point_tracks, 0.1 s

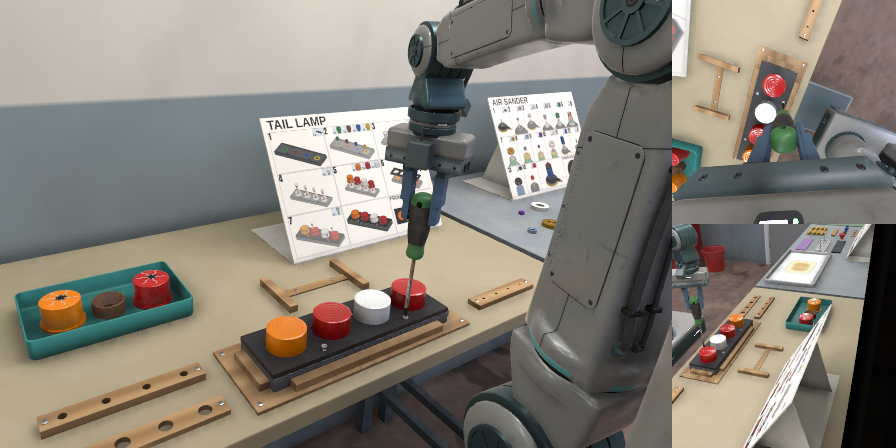R 123 -16 748, -6 92 40, 86 25 -45, 31. Base. Camera 1351, 6 -92 -40
0: (430.7, 130.2, 0.700)
1: (403.6, 207.8, 0.759)
2: (436.5, 216.3, 0.736)
base: (0.000, 0.000, 0.000)

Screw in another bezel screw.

0: (429.5, 130.1, 0.700)
1: (405.1, 210.9, 0.749)
2: (433.6, 212.4, 0.749)
